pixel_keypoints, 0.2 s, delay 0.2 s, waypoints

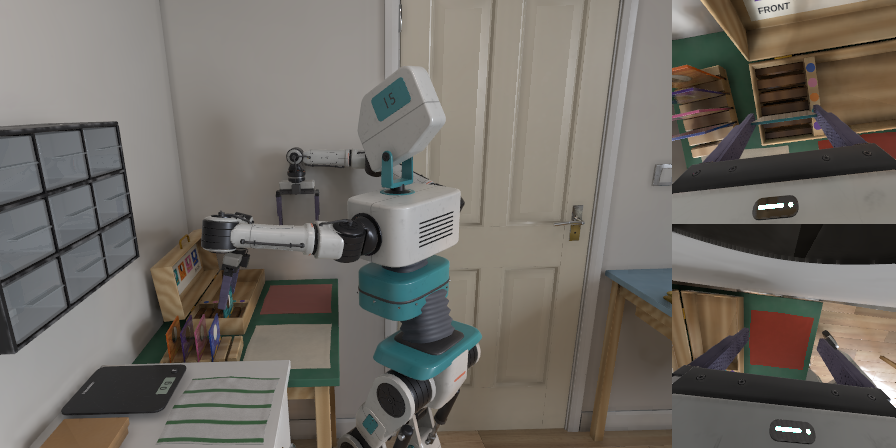R -142 -3 1681, 3 96 27, 100 -2 -4, 128. L -357 239 1420, -25 93 26, 0 -27 96, 108. Base. Camera 700, -3 -96 -27

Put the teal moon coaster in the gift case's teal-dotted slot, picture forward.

R461452500444498500481497500 L397561502395599498387622505 B500500499
